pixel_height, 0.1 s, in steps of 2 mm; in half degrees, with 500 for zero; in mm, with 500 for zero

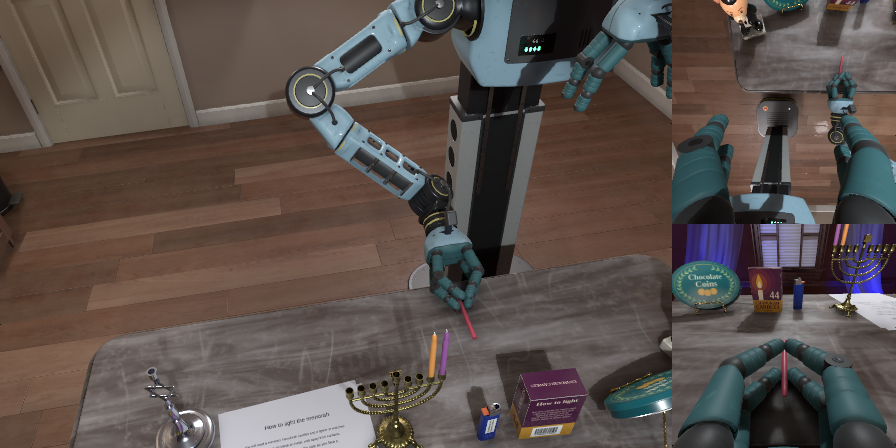R 168 723 612, 14 24 -96, -99 0 -14, 0, tips 19 -7 131, 19 8 131, -19 11 132, -19 -10 132. L 373 386 689, 0 100 0, -99 0 -14, 112, tips 19 66 131, 19 -66 131, -19 -66 131, -19 66 131. Camera 1609, -5 66 75, 100 7 0

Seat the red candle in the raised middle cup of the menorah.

R461298441501500500501t500502500i500496498m500493497r500506497 L620089611
